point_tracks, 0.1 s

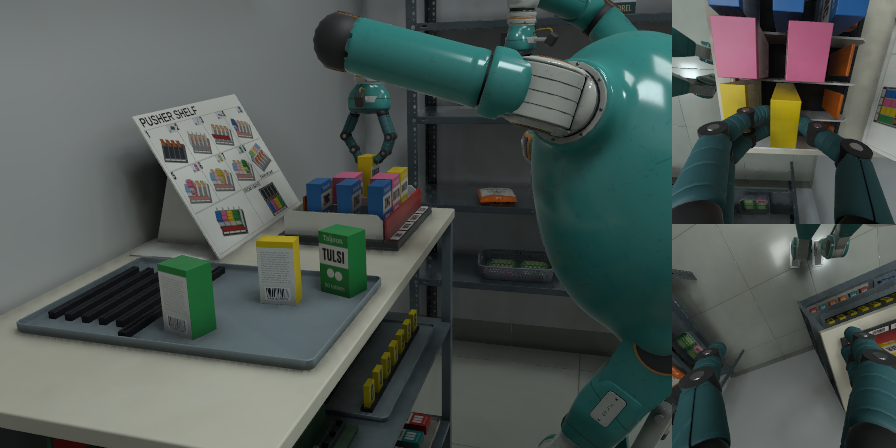R 405 -287 1547, 4 96 27, -64 23 -73, 126, tips 0 -75 146, 12 74 147, -12 74 147. L 68 -141 1453, 1 98 19, -94 -5 34, 25, tips 0 22 145, 12 -20 146, -12 -20 146. Base. Camera 400, -4 -96 -27
0: (520.2, 37.0, 1.514)
1: (532.8, 90.0, 1.601)
2: (503.2, 96.5, 1.494)
3: (0.000, -0.075, 0.146)
4: (0.012, 0.074, 0.147)
5: (-0.012, 0.074, 0.147)
10: (367.8, 96.1, 1.430)
11: (357.5, 154.7, 1.460)
12: (378.3, 155.1, 1.445)
13: (0.000, 0.022, 0.145)
14: (0.012, -0.020, 0.146)
15: (-0.012, -0.020, 0.146)
base: (0.000, 0.000, 0.000)

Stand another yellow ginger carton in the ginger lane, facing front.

0: (520.0, 37.0, 1.514)
1: (532.6, 90.0, 1.600)
2: (503.0, 96.6, 1.493)
10: (365.7, 107.2, 1.421)
11: (360.3, 165.4, 1.457)
12: (374.3, 165.8, 1.446)
13: (0.000, 0.012, 0.141)
14: (0.012, -0.012, 0.144)
15: (-0.012, -0.013, 0.144)
